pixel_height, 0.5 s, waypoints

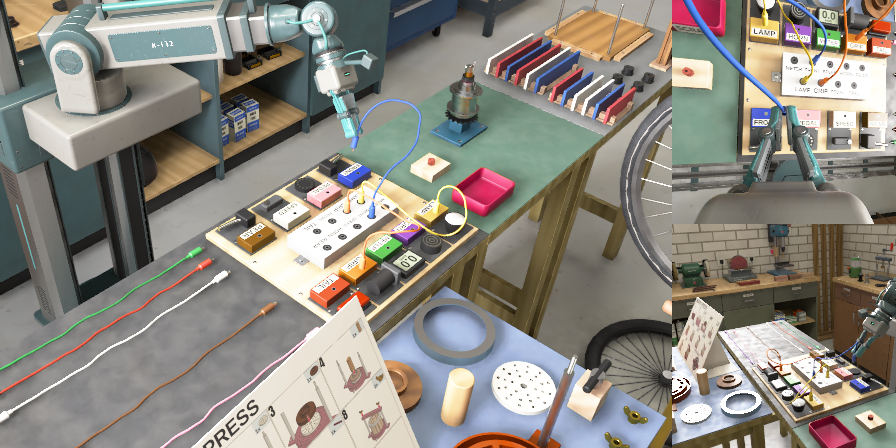R 71 808 1296, 33 82 -46, -60 -19 -77, 5. Camera 960, 3 63 77, 100 -5 0

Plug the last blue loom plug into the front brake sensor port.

R354149088513507481495
